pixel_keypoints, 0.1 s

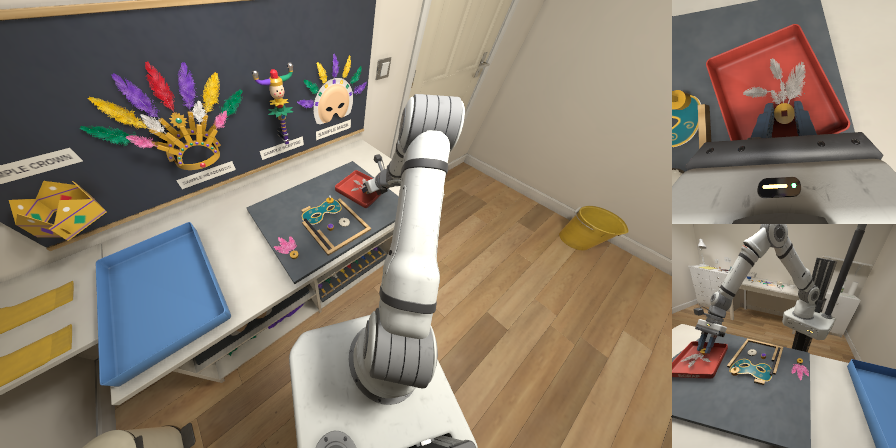R 141 -156 987, -31 7 95, 86 -39 32, 29. Camera 708, 0 -64 -77

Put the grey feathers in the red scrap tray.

R544438506527450507534445503
